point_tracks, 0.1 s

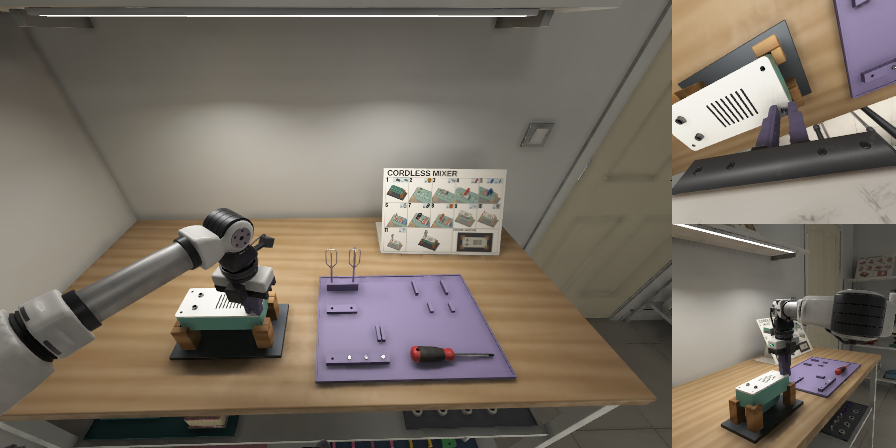R -186 190 575, 0 80 60, 98 11 -15, 13. Base. Camera 637, 0 -80 -60
0: (241.0, 270.4, 0.503)
1: (246.1, 305.7, 0.578)
2: (259.8, 308.1, 0.573)
base: (0.000, 0.000, 0.000)

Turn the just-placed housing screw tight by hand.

0: (241.1, 270.3, 0.503)
1: (245.2, 309.0, 0.571)
2: (260.3, 304.8, 0.580)
